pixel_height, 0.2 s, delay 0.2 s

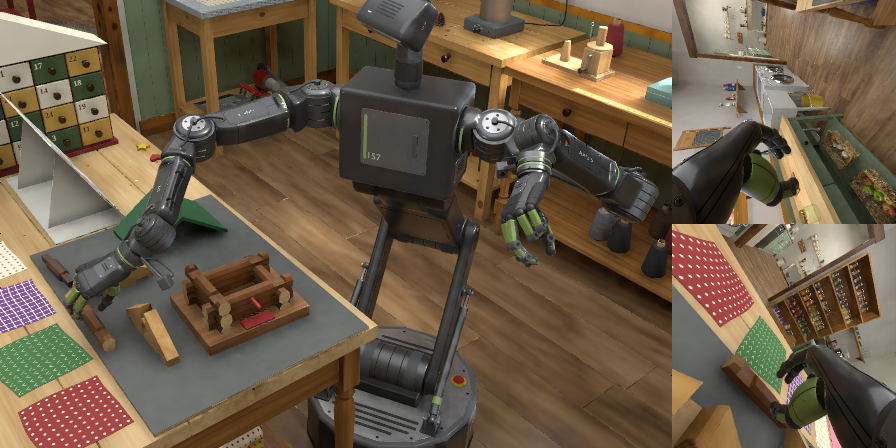R -507 983 1201, -39 90 19, -74 -19 -65, 34, tips 15 22 125, 24 71 126, 6 71 125, -10 40 66, -21 39 60. L 360 739 1061, 42 71 -57, 81 0 59, 35, tips 15 -22 124, 24 -72 126, 6 -72 125, -10 -40 66, -21 -39 59. Base. Camera 1049, 0 54 84, 100 0 0

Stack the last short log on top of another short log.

R093317043500499500499t500499500m500500500r500500500l500500500 L538252310500500500499t500500500m501499500r500500500l500500500 B500500500
